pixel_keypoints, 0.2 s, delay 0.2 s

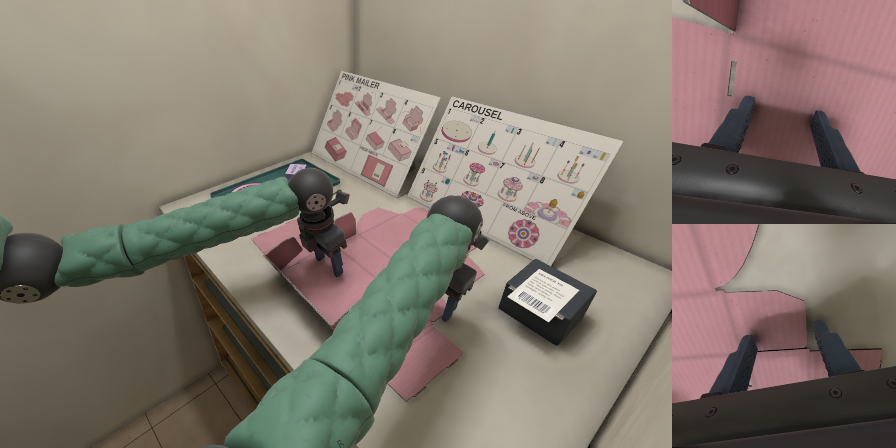R 191 159 740, -1 78 62, 69 46 -56, 60. L -16 89 857, 16 74 66, 61 45 -65, 60. Base. Camera 589, -3 -81 -58

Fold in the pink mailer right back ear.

R604557511577604510610638510 L482507510504577507482548512 B500500500
